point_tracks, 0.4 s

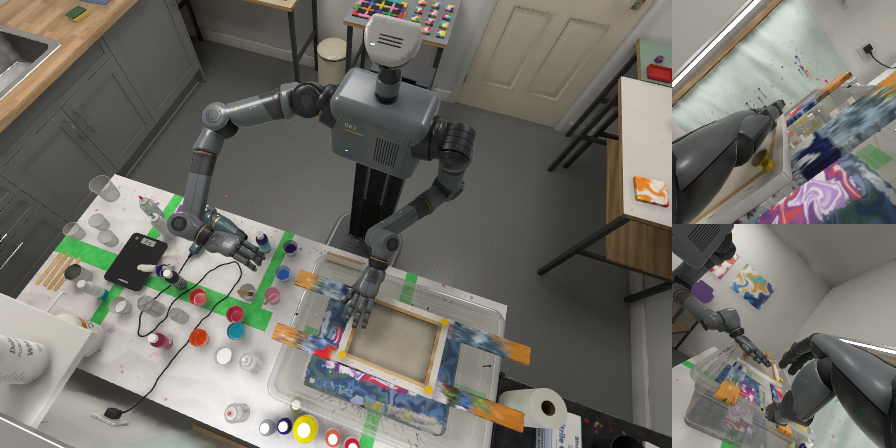R -251 103 1068, 57 59 57, 71 0 -70, 55, tips 17 11 124, 27 82 125, 6 83 125, -16 82 121. L 75 259 1155, -17 78 60, 32 -53 79, 28, tips 59 -103 74, 33 -143 97, 6 -153 101, -22 -144 97. Base. Camera 1365, 1 -46 -89
0: (221.9, 234.3, 0.999)
1: (245.1, 256.3, 1.094)
2: (258.6, 258.1, 1.041)
3: (0.017, 0.011, 0.124)
4: (0.027, 0.082, 0.125)
5: (0.006, 0.083, 0.125)
6: (-0.016, 0.082, 0.121)
10: (366.3, 276.7, 1.083)
11: (360.0, 297.2, 1.174)
12: (356.0, 307.6, 1.136)
13: (0.059, -0.103, 0.074)
14: (0.033, -0.143, 0.097)
15: (0.006, -0.153, 0.101)
16: (-0.022, -0.144, 0.097)
base: (0.000, 0.000, 0.000)

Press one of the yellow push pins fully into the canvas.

0: (222.1, 234.5, 0.999)
1: (245.3, 256.4, 1.094)
2: (258.8, 258.2, 1.041)
4: (0.026, 0.082, 0.125)
10: (365.4, 280.0, 1.113)
11: (359.1, 300.3, 1.202)
12: (355.4, 310.3, 1.164)
16: (-0.022, -0.145, 0.097)
